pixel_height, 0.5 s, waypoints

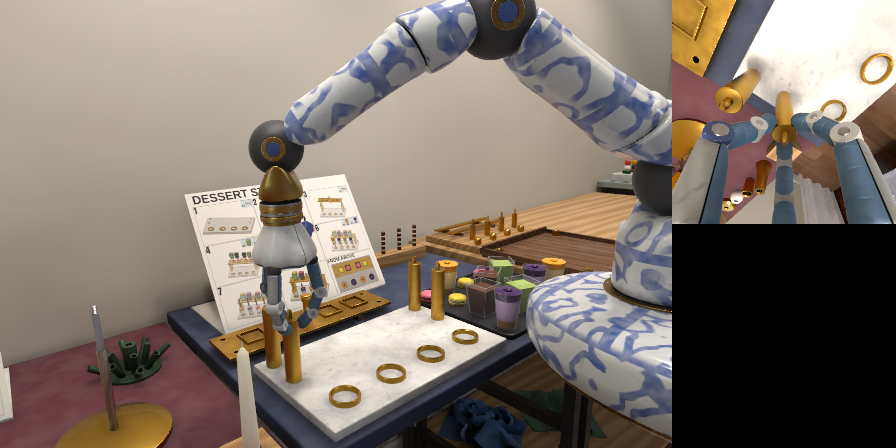R -80 282 624, 1 100 0, 69 0 -73, 18, tips 0 -17 146, 15 9 146, -15 9 146. Base. Camera 399, -1 22 98, 100 4 0

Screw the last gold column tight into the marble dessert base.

R289319117501626501485t500524485i468482475m531482477 B500500500
